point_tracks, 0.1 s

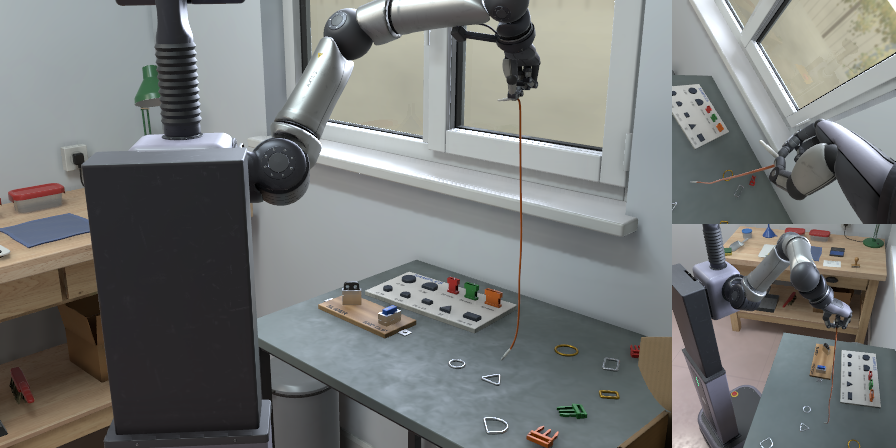R 320 -218 1370, 3 95 31, 55 -27 79, 0, tips 14 33 91, 16 44 93, 5 38 53, -9 37 47. Base. Camera 742, -2 -95 -31
0: (518.4, 30.5, 1.333)
1: (513.3, 100.8, 1.362)
2: (517.3, 99.2, 1.378)
3: (0.014, 0.033, 0.091)
4: (0.016, 0.044, 0.093)
5: (0.005, 0.038, 0.053)
6: (-0.009, 0.037, 0.047)
base: (0.000, 0.000, 0.000)

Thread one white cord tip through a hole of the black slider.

0: (518.4, 30.4, 1.333)
1: (513.2, 100.8, 1.362)
2: (517.3, 99.1, 1.378)
3: (0.016, 0.047, 0.083)
4: (0.019, 0.031, 0.083)
